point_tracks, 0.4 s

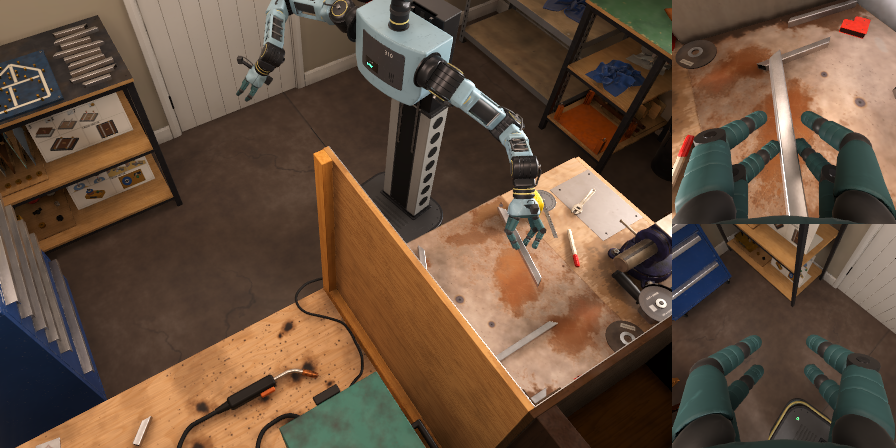R -336 -500 2024, -54 36 76, 25 -79 56, 46, tips 19 -31 131, 19 31 131, -19 31 131, -19 -31 131. L 546 56 1578, 5 98 17, -100 6 -2, 34, tips 19 25 131, 19 -25 131, -19 -11 131, -19 19 136. Base. Camera 1454, -2 -58 -82
0: (259.0, 70.7, 1.933)
1: (242.1, 95.1, 2.006)
2: (248.1, 83.5, 2.042)
3: (0.019, -0.031, 0.131)
4: (0.019, 0.031, 0.131)
5: (-0.019, 0.031, 0.131)
6: (-0.019, -0.031, 0.131)
10: (522.7, 201.4, 1.558)
11: (513.2, 242.7, 1.578)
12: (531.7, 241.7, 1.579)
13: (0.019, 0.025, 0.131)
14: (0.019, -0.025, 0.131)
15: (-0.019, -0.011, 0.131)
16: (-0.019, 0.019, 0.136)
base: (0.000, 0.000, 0.000)

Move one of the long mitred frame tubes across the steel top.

0: (259.0, 70.7, 1.933)
1: (242.2, 95.0, 2.006)
2: (248.1, 83.5, 2.042)
10: (517.6, 205.0, 1.543)
11: (497.3, 243.0, 1.571)
12: (516.4, 247.5, 1.561)
14: (0.019, -0.026, 0.131)
15: (-0.019, -0.001, 0.127)
16: (-0.019, 0.009, 0.133)
